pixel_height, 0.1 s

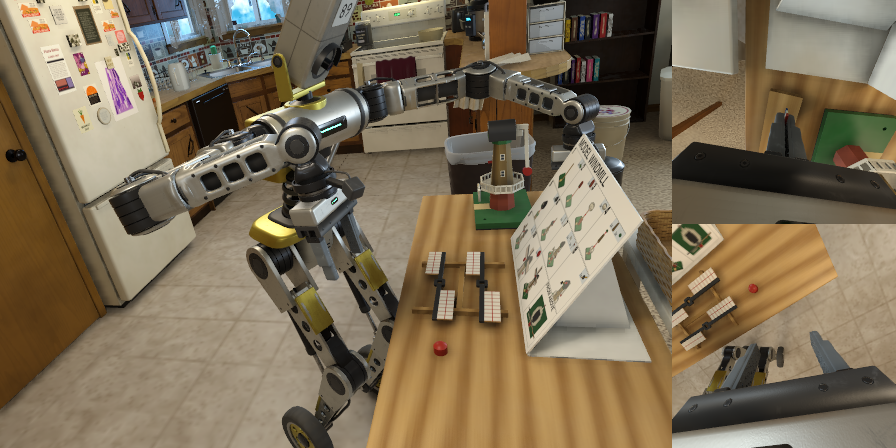R -49 393 677, 17 98 -5, -53 5 -84, 70. L 509 532 1074, -1 100 -3, -94 0 34, 2. Base. Camera 624, -7 43 90, 99 16 0

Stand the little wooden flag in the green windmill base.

R343258231 L574188106499500500499 B500500500
